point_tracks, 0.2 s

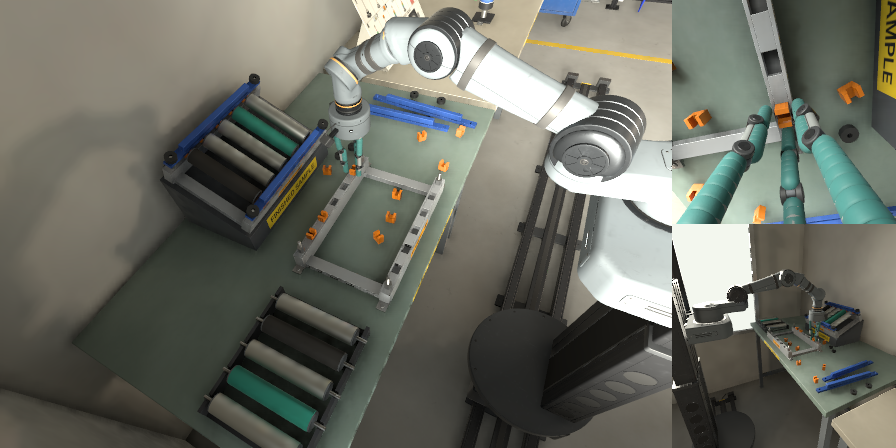R 51 -160 1030, 10 59 80, -99 9 6, 29. Base. Camera 799, -10 -59 -80
0: (350.1, 132.3, 0.933)
1: (361.7, 165.2, 1.028)
2: (344.2, 166.9, 1.031)
base: (0.000, 0.000, 0.000)

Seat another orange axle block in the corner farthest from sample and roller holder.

0: (350.1, 132.0, 0.933)
1: (362.2, 164.9, 1.027)
2: (343.8, 166.6, 1.030)
